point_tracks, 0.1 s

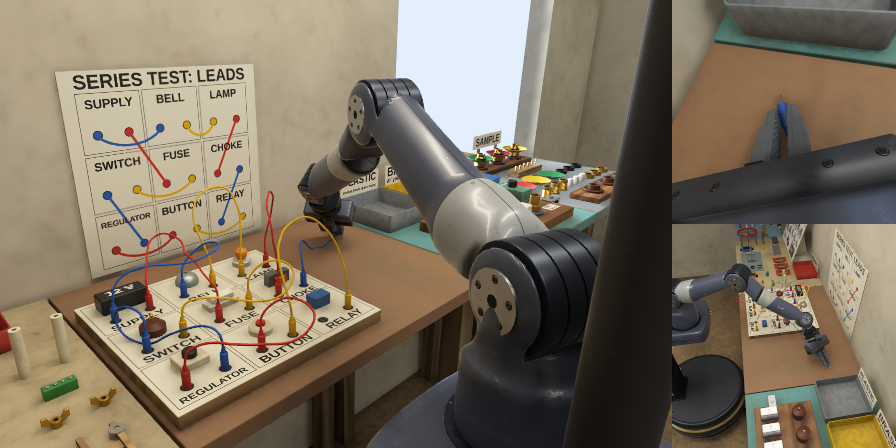R 2 12 1264, 18 43 89, 97 10 -24, 10. Base. Camera 467, 0 -94 -34
0: (326.7, 205.5, 1.158)
1: (330.1, 227.2, 1.268)
2: (341.7, 228.4, 1.261)
base: (0.000, 0.000, 0.000)

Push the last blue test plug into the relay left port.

0: (330.0, 196.6, 1.135)
1: (333.5, 221.9, 1.242)
2: (341.4, 223.2, 1.237)
